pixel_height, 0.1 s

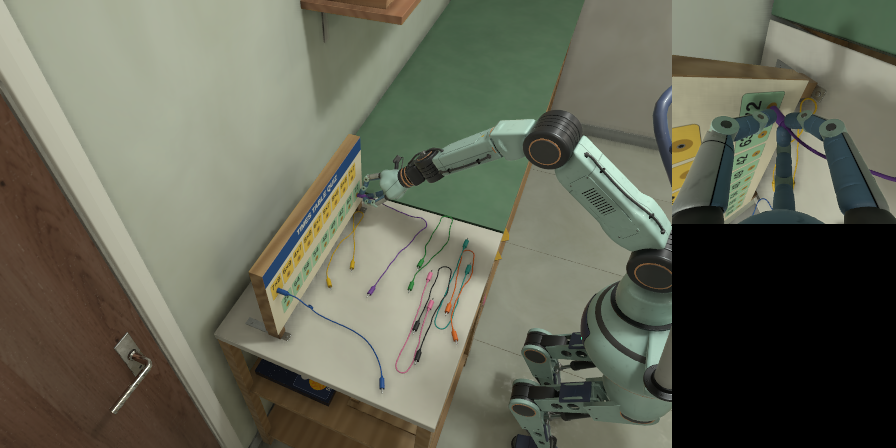R 29 1108 1130, -71 66 23, 52 72 -46, 8, tips 0 -18 146, 8 4 144, -7 4 144. Base. Camera 1198, -4 73 68, 100 6 0

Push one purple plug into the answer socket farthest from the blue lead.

R362194092500500500497t500499500i486493491m513493492 B500500500
